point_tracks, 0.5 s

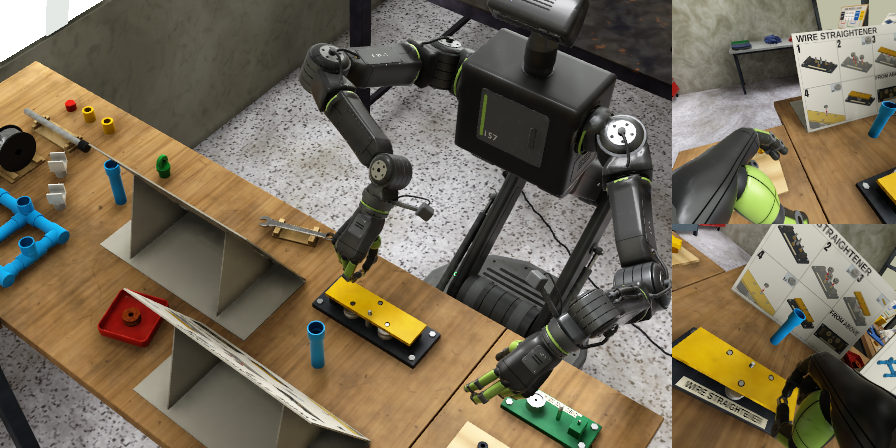R 49 100 1840, 3 68 73, -67 55 -49, 2, tips 17 34 106, 18 58 108, 7 45 63, -10 41 56, -22 42 51. L 263 260 1616, -40 33 85, 62 -59 52, 75, tips 15 -2 125, 24 -92 126, 6 -92 126, -10 -40 66, -21 -39 59. Base. Camera 1497, -2 -68 -73
0: (359.4, 232.4, 1.752)
1: (363.5, 270.2, 1.845)
2: (356.1, 276.7, 1.834)
3: (0.017, 0.034, 0.106)
4: (0.018, 0.058, 0.108)
5: (0.007, 0.045, 0.063)
6: (-0.010, 0.041, 0.056)
7: (-0.022, 0.042, 0.051)
10: (526.4, 358.3, 1.513)
11: (501.2, 354.8, 1.641)
12: (471.7, 391.4, 1.591)
13: (0.015, -0.002, 0.125)
14: (0.024, -0.092, 0.126)
15: (0.006, -0.092, 0.126)
16: (-0.010, -0.040, 0.066)
17: (-0.021, -0.039, 0.059)
base: (0.000, 0.000, 0.000)

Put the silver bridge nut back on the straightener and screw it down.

0: (367.2, 261.4, 1.716)
1: (370.9, 299.4, 1.807)
2: (363.5, 305.0, 1.798)
3: (0.018, 0.040, 0.103)
4: (0.019, 0.052, 0.105)
6: (-0.010, 0.043, 0.056)
7: (-0.021, 0.041, 0.051)
10: (526.5, 358.2, 1.513)
11: (501.1, 354.8, 1.640)
12: (471.8, 391.3, 1.591)
14: (0.024, -0.091, 0.126)
